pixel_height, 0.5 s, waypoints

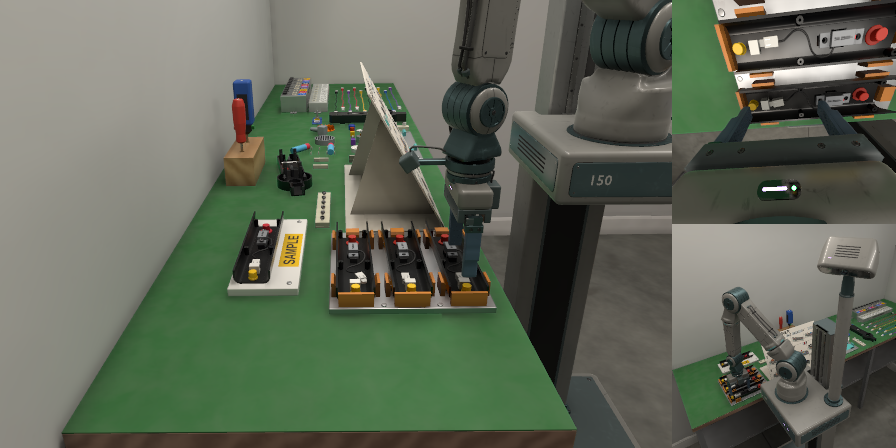R 189 385 758, 0 100 0, 1 0 100, 96. Base. Camera 446, -1 40 91, 100 1 0

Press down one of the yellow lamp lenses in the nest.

R460256054500500500500 B500500500
